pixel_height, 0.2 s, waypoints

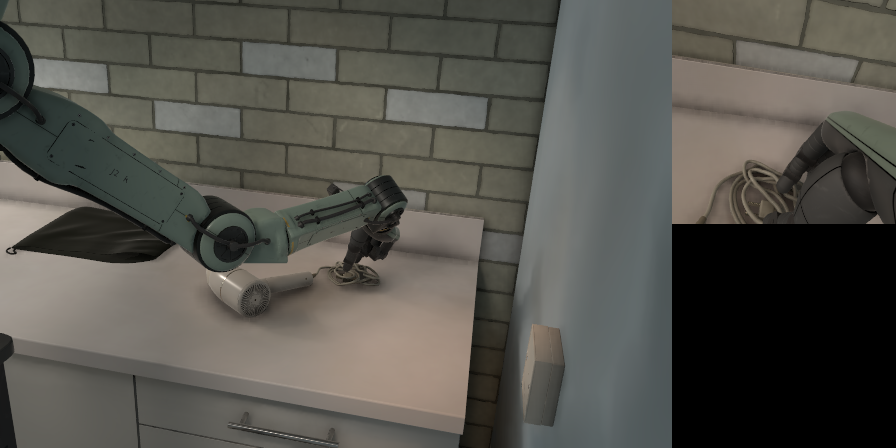R 66 612 1334, -37 91 21, 49 0 87, 11, tips 19 34 149, 21 78 150, 8 51 87, -13 48 79. Camera 671, 2 37 93, 100 -4 0

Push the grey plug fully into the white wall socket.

R352260055500496500499t500502500i500499500m500501501r500500500
